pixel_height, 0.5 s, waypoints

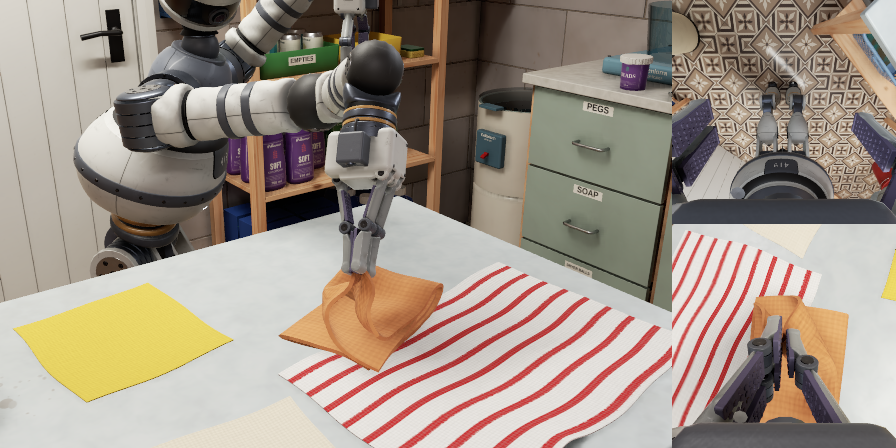R 21 359 773, -10 81 -58, -90 17 40, 3. L 26 255 1390, 0 100 0, -16 0 -99, 120. Camera 451, 0 38 93, 100 1 0

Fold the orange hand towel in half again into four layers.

R352270081505500498497 L351064196
